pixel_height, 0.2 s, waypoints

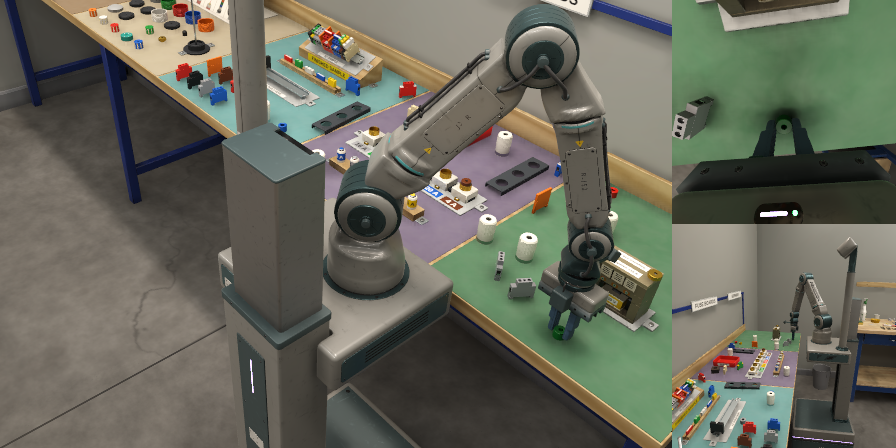R 451 943 897, 1 100 0, 62 -1 -78, 23. Base. Camera 968, 2 62 79, 100 -3 0

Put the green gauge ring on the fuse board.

R563315054500499500478 B500500500
